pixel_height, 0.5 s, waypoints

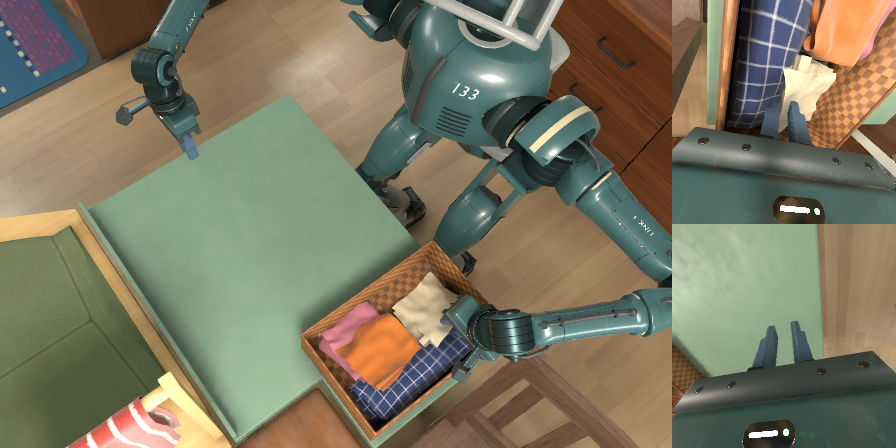R -247 1132 682, 16 97 -20, -58 25 77, 20. L 262 1157 335, -24 91 33, -65 -40 64, 13. Base. Camera 1212, 4 91 42, 100 -4 0

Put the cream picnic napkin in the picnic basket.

R188148081 L451323058499501499504 B500500500
